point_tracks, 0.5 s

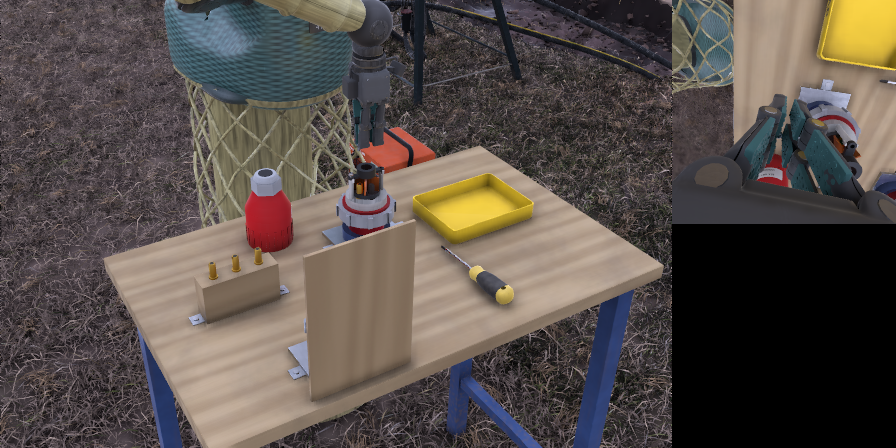R 65 -172 1631, 2 84 55, 35 51 -79, 8. Base. Camera 913, -2 -84 -54
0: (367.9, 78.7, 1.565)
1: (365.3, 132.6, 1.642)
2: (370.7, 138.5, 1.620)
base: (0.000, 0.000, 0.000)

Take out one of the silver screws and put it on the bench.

0: (361.1, 123.9, 1.650)
1: (361.5, 173.0, 1.727)
2: (361.5, 179.1, 1.706)
